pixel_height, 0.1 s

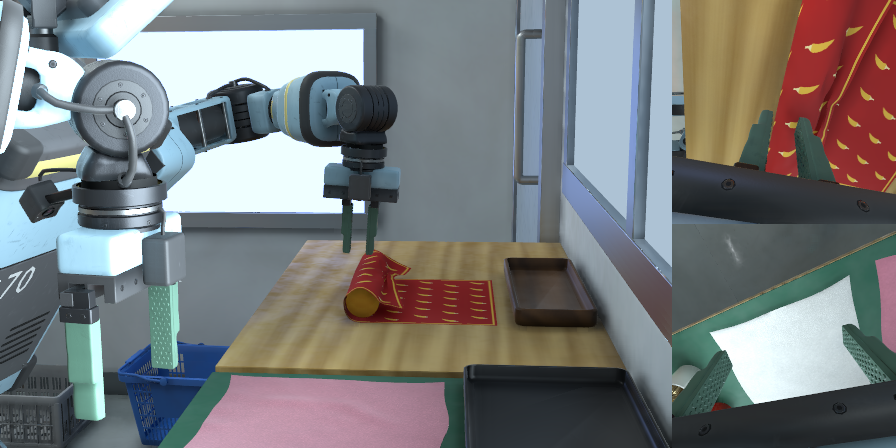R -163 254 753, 0 100 0, 29 0 96, 110. L 31 307 1514, -7 100 1, 99 7 -12, 24. Base. Camera 391, 0 18 98, 100 1 0

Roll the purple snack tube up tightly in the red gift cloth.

R129375137 L350254070499500493500 B500500500
